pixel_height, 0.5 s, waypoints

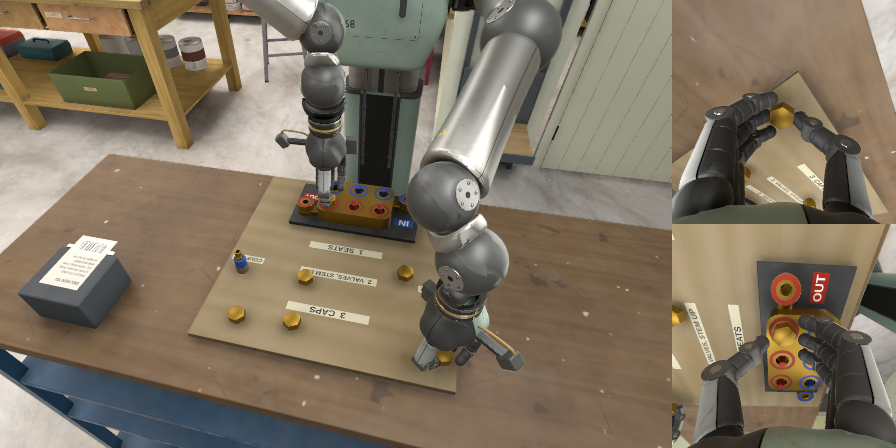R -26 529 618, 0 100 1, 11 -1 99, 33, tips 0 -26 145, 23 25 146, 0 24 146, -23 24 146. L 151 571 283, 4 100 3, -81 5 -58, 23, tips 0 19 144, 23 -16 145, 0 -22 147, -23 -16 145. Base. Camera 618, -1 71 70, 100 2 0

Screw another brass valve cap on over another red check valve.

R327190089500378500499t500500500i500500500m500500500r500500500 L451295117500421501485t500494498i500501500m500507498r500501500
